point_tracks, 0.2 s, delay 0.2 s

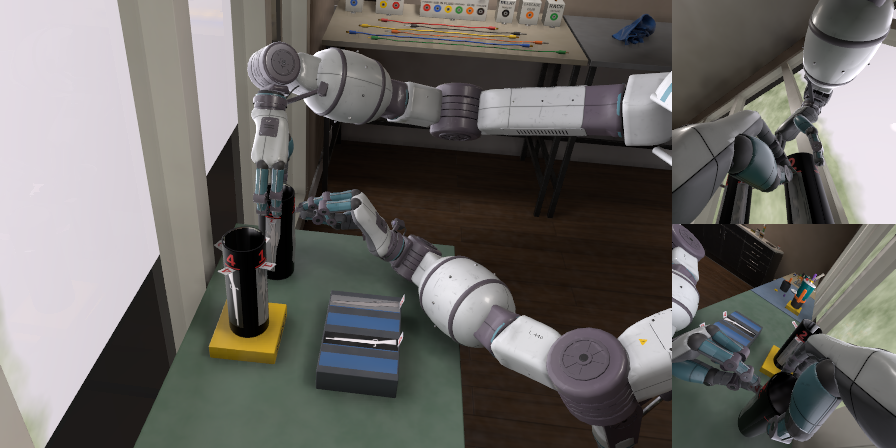R -118 -55 1203, -2 81 58, -13 57 -81, 67, tips 21 11 153, 30 99 155, 6 98 155. L -54 -25 1213, -100 -3 6, 3 67 74, 0, tips 22 -51 153, 25 -68 155, 9 -56 78. Camera 846, 4 -82 -58
0: (273.2, 141.5, 1.134)
1: (280.1, 183.9, 1.239)
2: (271.0, 207.6, 1.168)
3: (0.021, 0.011, 0.153)
4: (0.030, 0.099, 0.155)
5: (0.006, 0.098, 0.155)
10: (368.0, 212.3, 1.205)
11: (308.3, 213.9, 1.220)
12: (307.7, 207.1, 1.206)
13: (0.022, -0.051, 0.153)
14: (0.025, -0.068, 0.155)
15: (0.009, -0.056, 0.078)

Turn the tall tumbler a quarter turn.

0: (273.2, 143.3, 1.136)
1: (279.5, 187.3, 1.235)
2: (271.9, 207.0, 1.177)
3: (0.022, 0.027, 0.152)
4: (0.029, 0.090, 0.154)
5: (0.006, 0.090, 0.153)
10: (366.2, 211.5, 1.205)
11: (306.5, 213.8, 1.221)
12: (305.8, 206.9, 1.206)
13: (0.024, -0.057, 0.152)
14: (0.026, -0.063, 0.153)
15: (0.009, -0.055, 0.078)
